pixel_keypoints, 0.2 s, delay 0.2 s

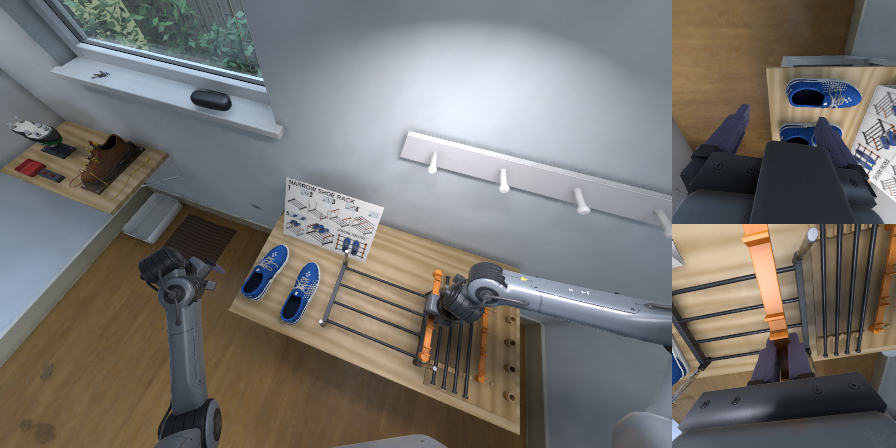R 307 284 723, 0 45 89, 94 31 -16, 17. L -407 190 712, 0 45 89, 52 -76 38, 94. Base. Camera 1791, 0 -45 -89

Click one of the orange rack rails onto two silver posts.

R572605525559612520564616523 L350574500 B500500500
